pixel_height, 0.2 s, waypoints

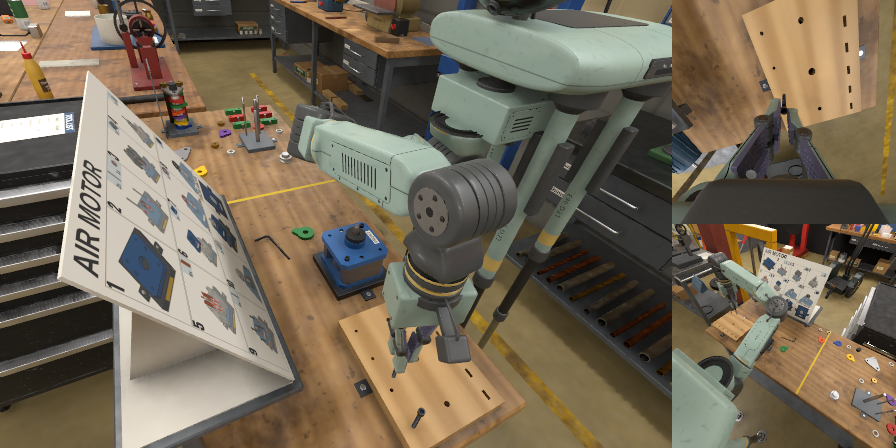R 122 417 245, 0 100 0, 99 0 13, 8. Base. Camera 524, 4 64 77, 100 -7 0

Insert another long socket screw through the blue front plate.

R403321124500451500498 B500500500
